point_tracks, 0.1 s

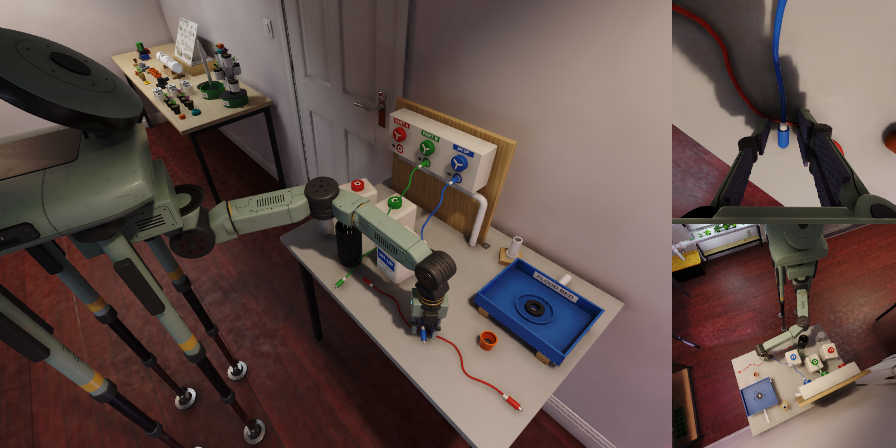R 239 284 914, 7 74 67, 99 1 -12, 35. Base. Camera 864, -7 -74 -67
0: (427.8, 301.7, 0.833)
1: (412.4, 326.7, 0.917)
2: (433.2, 327.7, 0.911)
base: (0.000, 0.000, 0.000)

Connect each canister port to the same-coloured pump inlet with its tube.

0: (427.8, 302.0, 0.834)
1: (414.2, 327.0, 0.917)
2: (431.2, 327.8, 0.912)
